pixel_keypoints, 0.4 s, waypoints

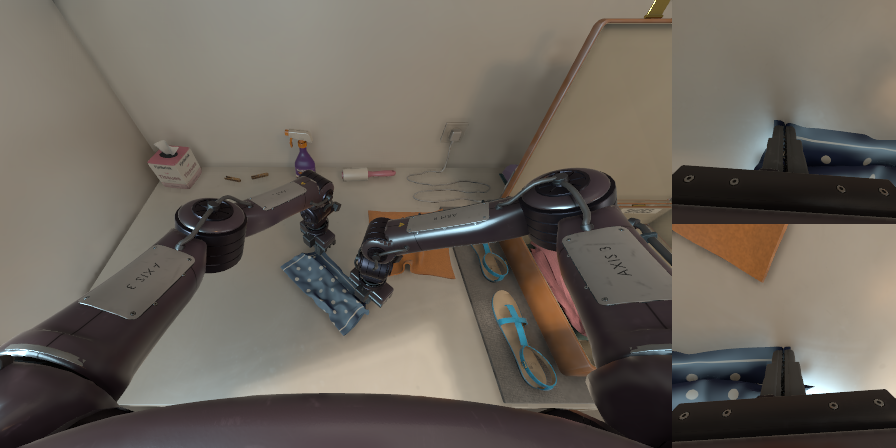R 91 216 735, 0 62 79, 70 56 -44, 1. L -56 86 837, 0 62 79, 71 56 -44, 2. Base. Head 0 52. Camera 725, 0 -62 -79

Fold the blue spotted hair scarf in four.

R535577466529602470533606475 L478498471483532478480530474 B500500500 E500500
